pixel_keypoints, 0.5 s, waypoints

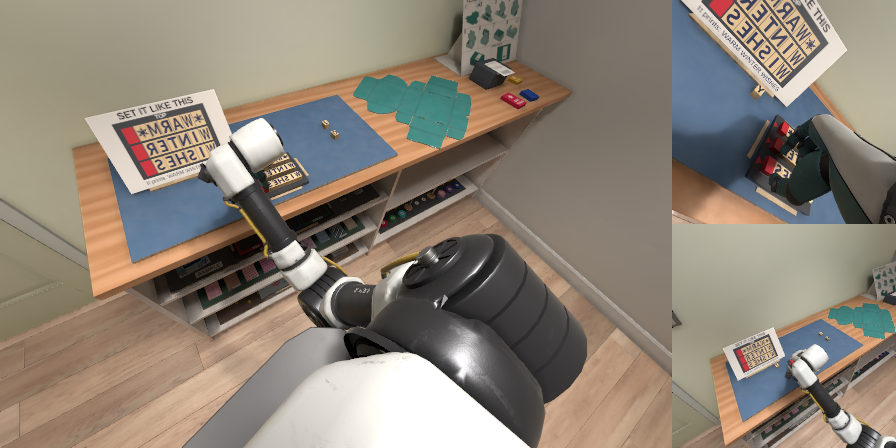R -187 -111 670, 7 48 87, -52 -73 44, 16, tips 16 27 124, 16 71 125, 7 45 64, -10 42 57, -22 41 51. Base. Head -47 52. Camera 567, 7 -56 -83

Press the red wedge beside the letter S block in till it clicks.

R427369519430438492423421497t499496501i500499500m499499509r500498507l501499506 B500500500
